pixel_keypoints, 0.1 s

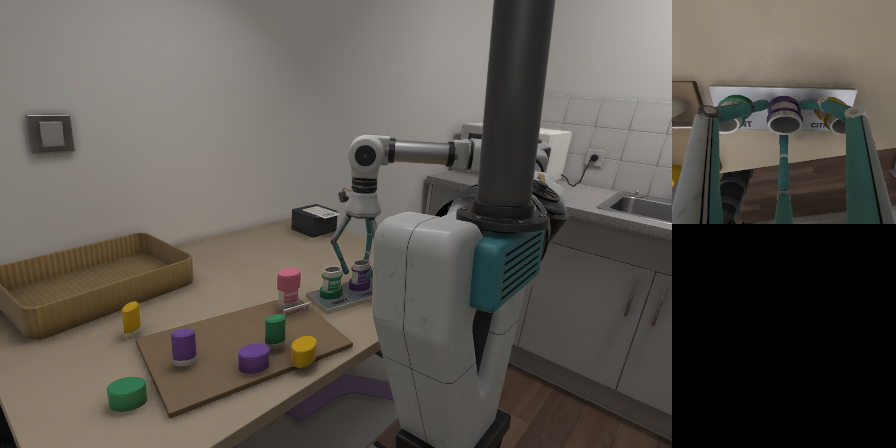R 59 114 1043, -3 95 31, 99 0 12, 52, tips 0 -33 200, 28 17 199, -28 16 199. Camera 497, 6 -95 -32

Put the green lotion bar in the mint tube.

R526487493507556493539555493t500500500i500500500m500500500
